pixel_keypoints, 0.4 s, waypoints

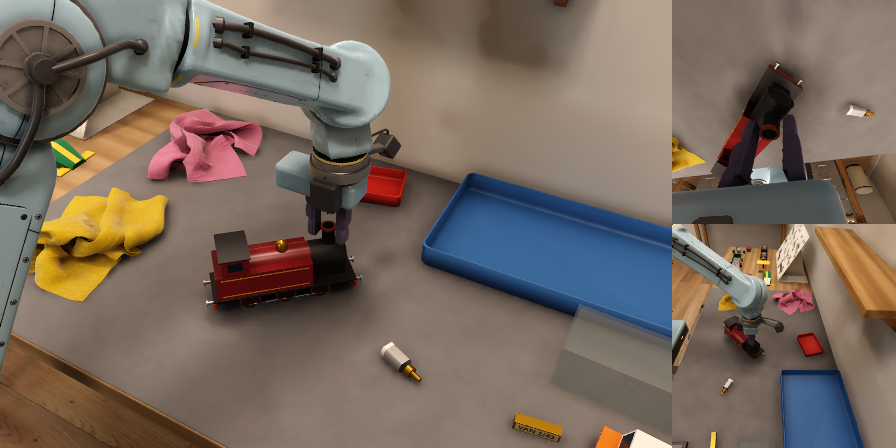R 2 10 741, -2 79 61, 88 30 -36, 28. Base. Camera 563, 2 -79 -62

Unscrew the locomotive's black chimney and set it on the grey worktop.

R500383503490505497505512510 B500500500
